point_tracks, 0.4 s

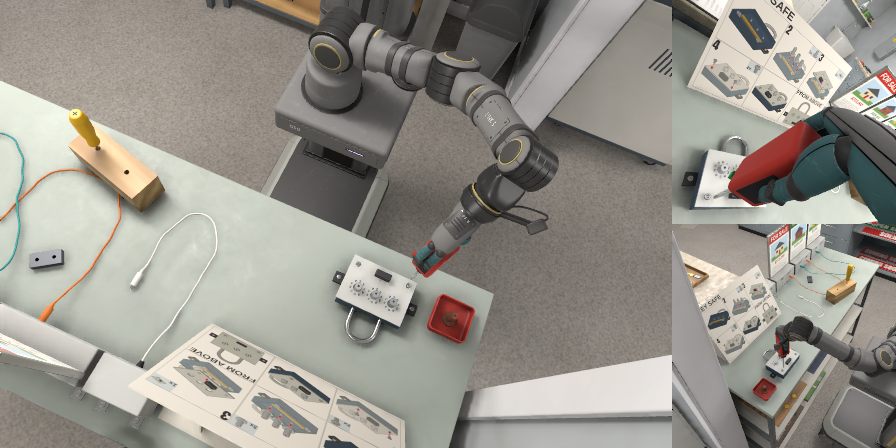R 170 52 812, -9 40 91, -82 49 -30, 36, tips 8 16 107, 18 64 107, 3 65 108. Base. Camera 990, 9 -38 -92
0: (459.6, 226.0, 0.703)
1: (448.8, 245.4, 0.821)
2: (423.4, 262.6, 0.804)
3: (0.008, 0.016, 0.107)
4: (0.018, 0.064, 0.107)
5: (0.003, 0.065, 0.108)
base: (0.000, 0.000, 0.000)

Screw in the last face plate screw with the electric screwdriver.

0: (457.4, 232.6, 0.715)
1: (444.0, 253.0, 0.831)
2: (425.7, 265.5, 0.819)
3: (0.009, 0.040, 0.101)
4: (0.017, 0.049, 0.105)
5: (0.004, 0.054, 0.105)
